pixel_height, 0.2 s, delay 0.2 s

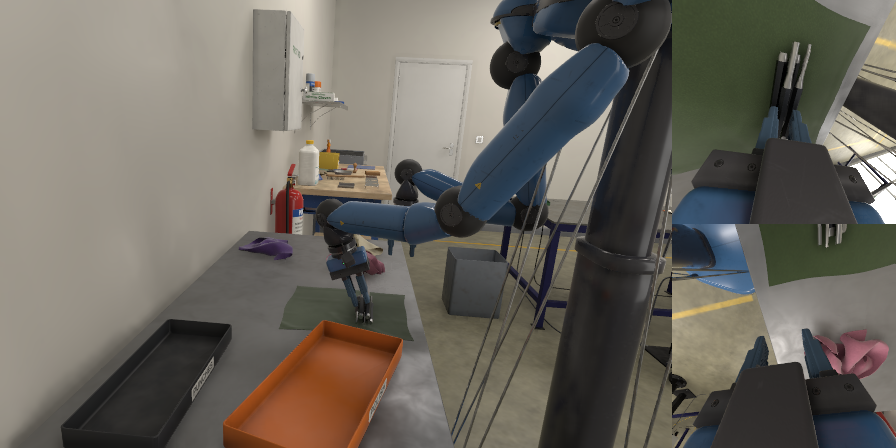R 205 360 1154, 0 100 0, -100 0 8, 50. L 84 431 970, 37 93 -3, 93 -37 -8, 19. Base. Camera 469, 1 24 97, 100 -5 0

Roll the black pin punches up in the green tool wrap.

R400255099500500500476 L361289065500500503507 B500500500
